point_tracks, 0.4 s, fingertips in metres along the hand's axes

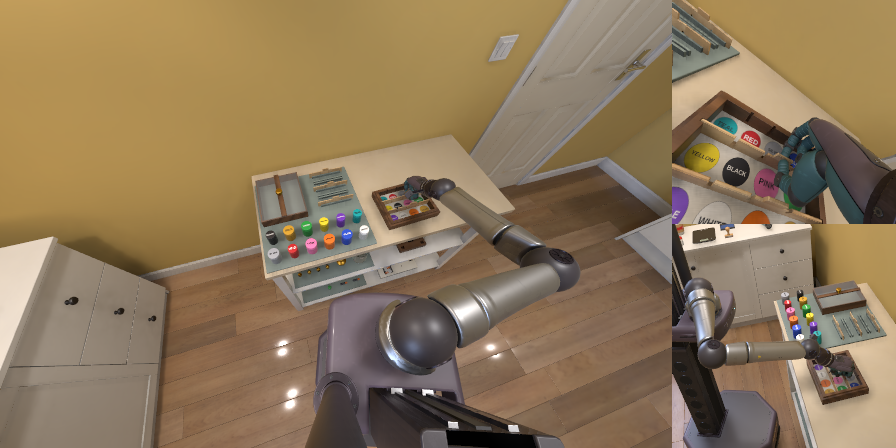R 315 -129 985, -3 41 91, -21 -89 40, 0, tips 18 38 107, 20 52 108, 7 45 63, -10 43 56, -22 41 51. Base. Camera 812, 0 -52 -86
0: (416.4, 177.4, 0.876)
1: (407.4, 195.6, 0.981)
2: (405.9, 191.8, 0.989)
3 thumb: (0.018, 0.038, 0.107)
4 index: (0.020, 0.052, 0.108)
5 middle: (0.007, 0.045, 0.063)
6 ring: (-0.010, 0.043, 0.056)
7 little: (-0.022, 0.041, 0.051)
base: (0.000, 0.000, 0.000)

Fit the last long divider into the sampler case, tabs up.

0: (416.3, 177.5, 0.877)
1: (407.8, 196.8, 0.980)
2: (405.3, 190.7, 0.992)
3 thumb: (0.018, 0.027, 0.108)
4 index: (0.017, 0.065, 0.108)
5 middle: (0.007, 0.044, 0.067)
6 ring: (-0.010, 0.041, 0.058)
7 little: (-0.021, 0.040, 0.054)
